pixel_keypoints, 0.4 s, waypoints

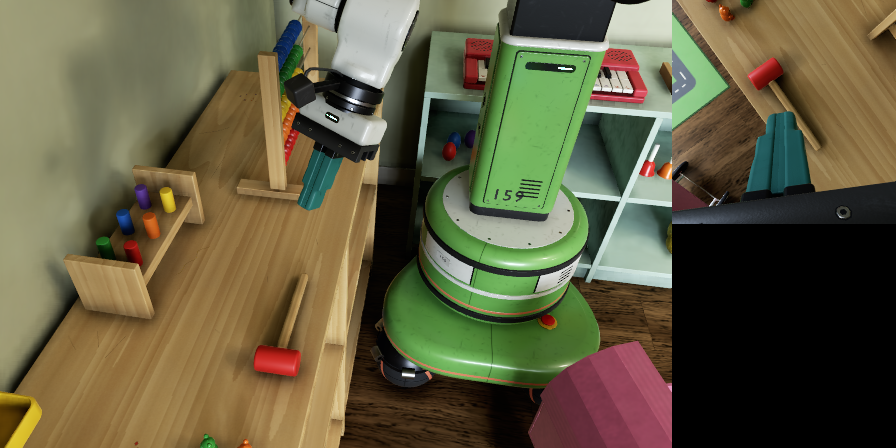R -30 -33 701, -36 86 37, -80 -48 35, 0. Camera 685, 0 -74 -67

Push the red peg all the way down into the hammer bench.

R445343561402465545394452549
